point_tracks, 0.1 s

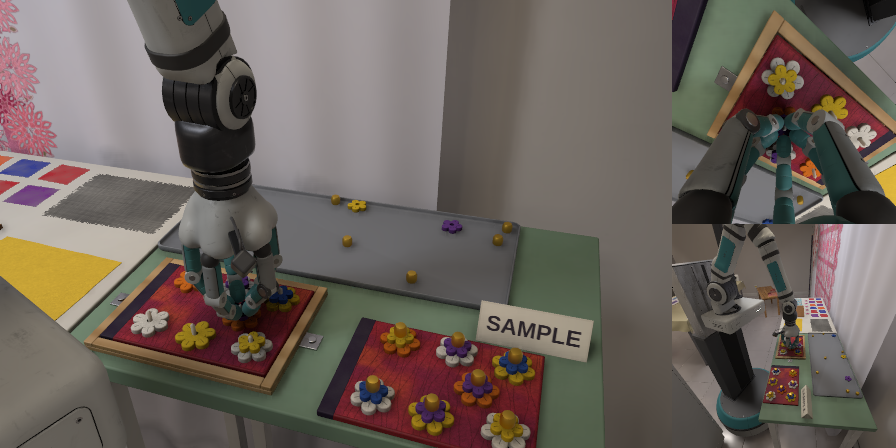R -112 88 712, 3 85 53, -80 -30 52, 13, tips 0 -14 146, 14 -5 146, 9 12 146, -9 12 146, -14 -5 147. Base. Camera 491, -3 -85 -53
0: (226.2, 210.2, 0.649)
1: (249.2, 304.1, 0.704)
2: (228.6, 293.7, 0.721)
3: (0.000, -0.014, 0.146)
4: (0.014, -0.005, 0.146)
5: (0.009, 0.012, 0.146)
6: (-0.009, 0.012, 0.146)
7: (-0.014, -0.005, 0.147)
base: (0.000, 0.000, 0.000)

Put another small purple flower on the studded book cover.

0: (226.1, 210.1, 0.649)
1: (251.3, 305.1, 0.702)
2: (226.5, 292.7, 0.723)
3: (0.000, -0.018, 0.146)
4: (0.017, -0.006, 0.147)
5: (0.011, 0.015, 0.146)
6: (-0.011, 0.015, 0.146)
7: (-0.017, -0.006, 0.147)
